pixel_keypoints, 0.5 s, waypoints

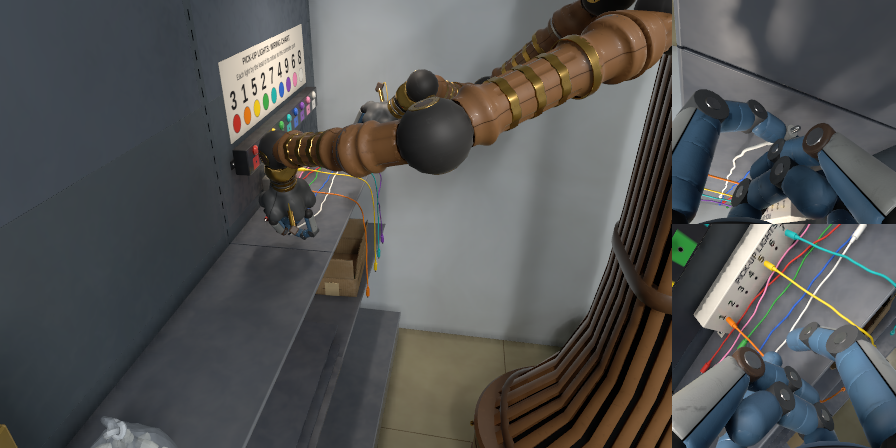R 54 -228 1453, -58 42 70, 66 74 10, 0, tips 0 28 136, 17 0 179, 0 -25 92, -17 0 179. L -108 21 1260, 5 63 78, -54 67 -51, 0, tips 0 -26 138, 12 1 159, 0 22 94, -14 0 161. Base. Camera 1641, -5 -88 -48

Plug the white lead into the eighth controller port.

R539368445506403431510411433t500506485i500500500m500502513r500500500 L441474478450524480457517477t500497493i496501497m499501505r503500498
